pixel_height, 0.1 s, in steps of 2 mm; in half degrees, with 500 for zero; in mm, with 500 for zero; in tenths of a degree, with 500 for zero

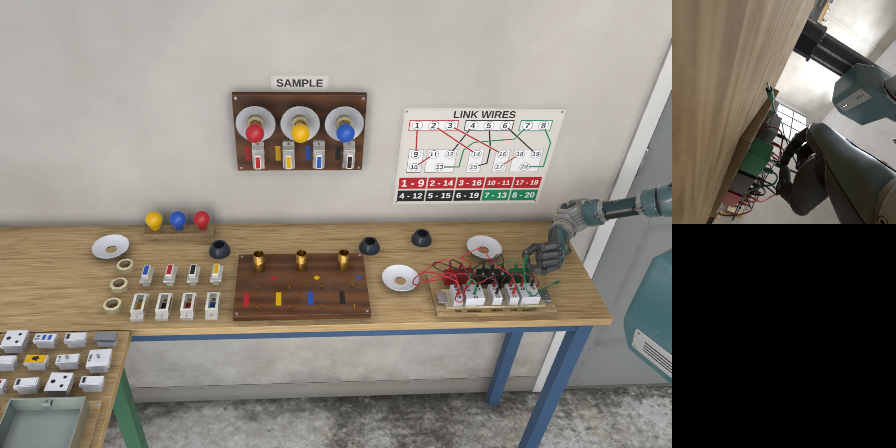R 510 996 1101, -95 18 -24, 23 -7 -97, 0, tips 15 39 107, 19 53 110, 7 46 62, -10 43 56, -22 42 50. Base. Camera 1916, 2 63 78, 100 -3 0

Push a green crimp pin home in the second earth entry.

R523264458t504515491i502485489m500500500r500500500l500500500
